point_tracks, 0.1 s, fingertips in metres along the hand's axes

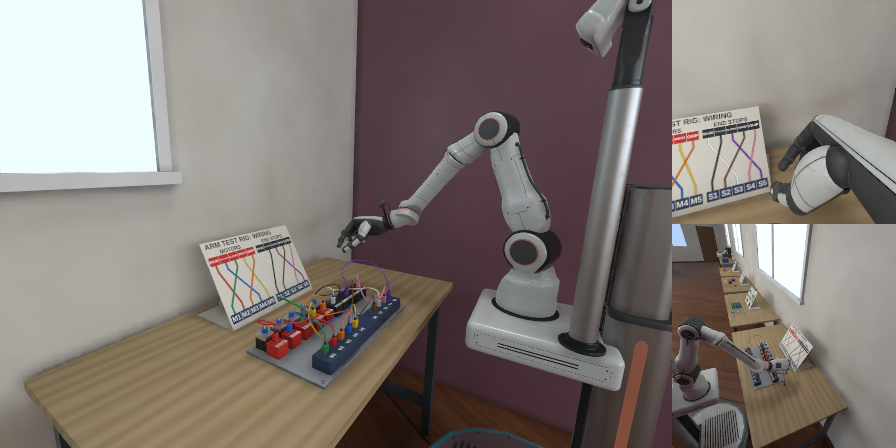R 30 89 1286, -68 73 -8, -46 -34 82, 9, tips 21 45 177, 22 88 178, 9 62 105, -14 57 94, -31 55 85. Base. Camera 533, 2 -98 -19
0: (362.2, 223.2, 1.295)
1: (344.1, 246.3, 1.274)
2: (340.7, 243.5, 1.297)
3 thumb: (0.021, 0.045, 0.177)
4 index: (0.022, 0.088, 0.178)
5 middle: (0.009, 0.062, 0.105)
6 ring: (-0.014, 0.057, 0.094)
7 little: (-0.031, 0.055, 0.085)
base: (0.000, 0.000, 0.000)

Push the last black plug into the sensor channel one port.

0: (361.2, 221.3, 1.307)
1: (347.2, 246.9, 1.289)
2: (343.1, 244.3, 1.311)
5 middle: (0.009, 0.063, 0.104)
6 ring: (-0.014, 0.058, 0.093)
7 little: (-0.030, 0.055, 0.085)
